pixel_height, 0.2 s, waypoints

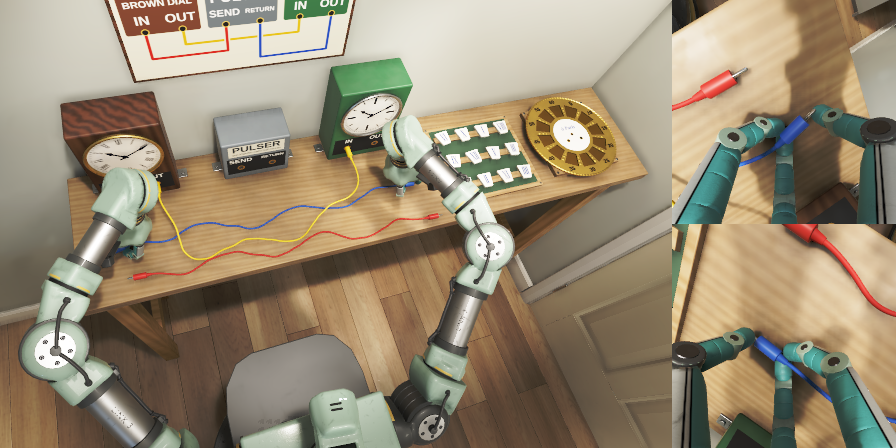R 315 979 593, 27 96 9, -91 28 -30, 22, tips 0 -40 146, 6 4 147, -8 4 146. L -324 978 381, -27 96 -9, -91 -29 -31, 20, tips 0 38 146, 7 -4 146, -7 -4 146. Base. Camera 995, 13 89 43, 99 -14 0

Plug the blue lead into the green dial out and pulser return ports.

R402184018507500480499t500501500i501499501m501500501 L124247020493500521499t500501500i499500500m500500500 B500500500
